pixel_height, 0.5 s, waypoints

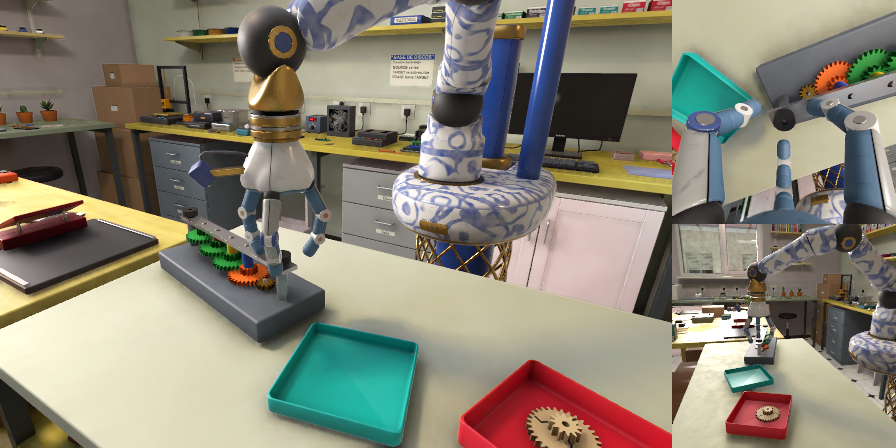R -70 219 472, 0 100 1, 7 -1 100, 60, tips 0 -38 147, 33 18 146, -33 19 146. Camera 327, 0 36 93, 100 -1 0

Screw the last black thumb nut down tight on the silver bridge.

R279209166500500500501t500500500i500500500m500500500
